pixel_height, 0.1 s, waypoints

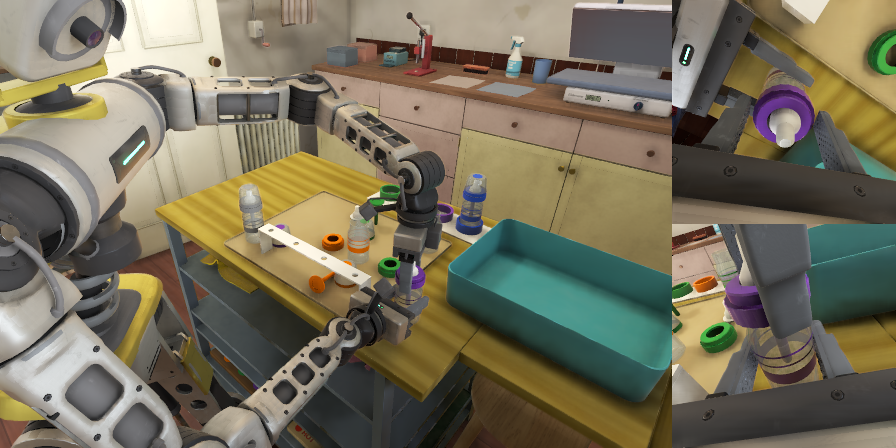R 133 549 615, 67 19 72, 73 0 -68, 50. L 130 493 611, 0 100 0, 38 0 92, 64. Base. Camera 603, -1 53 85, 100 2 0

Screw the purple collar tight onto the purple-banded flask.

R409295054500499499490 L409273112500423500500 B500500500
